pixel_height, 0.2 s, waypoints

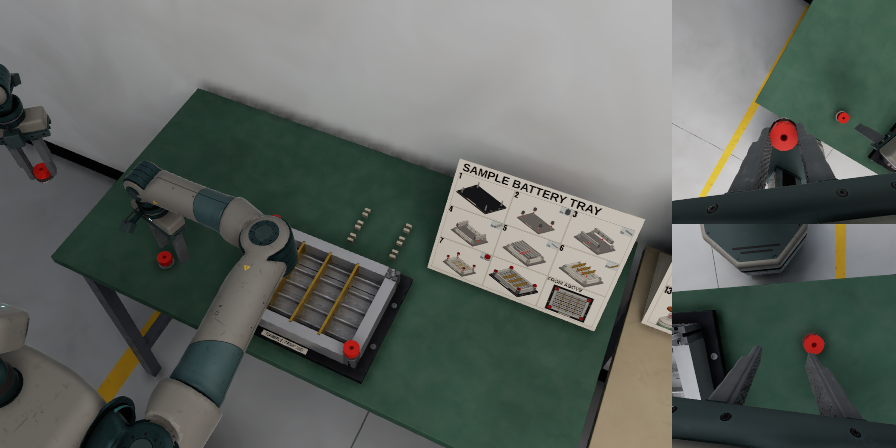R -439 1349 892, 0 100 -1, -77 1 63, 63. L -695 1128 965, 0 100 0, 97 0 23, 34. Base. Camera 1455, -3 81 58, 100 3 0

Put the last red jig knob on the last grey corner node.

R159245084502494500500 L041170327500500500490 B500500500
